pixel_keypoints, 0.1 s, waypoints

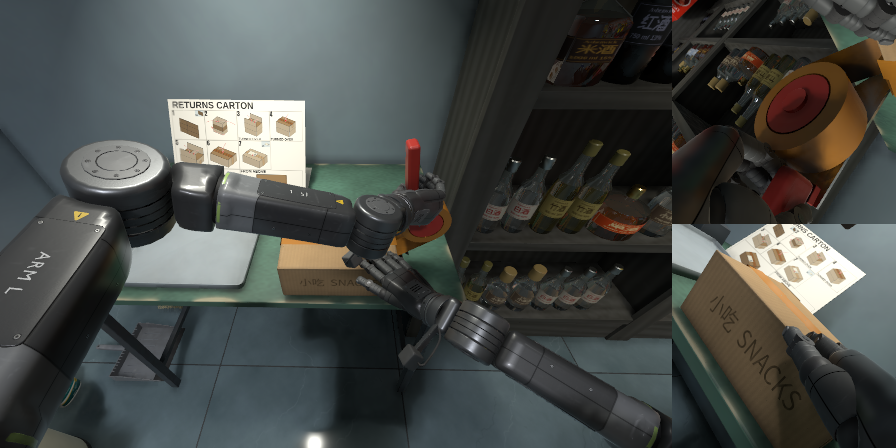R 103 163 625, -20 43 88, -50 -82 28, 29, tips 55 104 75, 27 143 97, 4 153 102, -18 145 98, -40 123 85. L 151 -76 592, 6 -65 76, -91 -36 -23, 14, tips 24 -37 123, 21 -71 126, 4 -61 125, -12 -53 120, -28 -59 109. Base. Head 3 41. Camera 1363, 0 -72 -69

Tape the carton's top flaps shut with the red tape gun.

R568597525552633517543612514t500500500i500488511m502481516r501493507l500500500 L584500498569440501577444494t486466481i499533487m500510496r500500500l500500500 B500500500
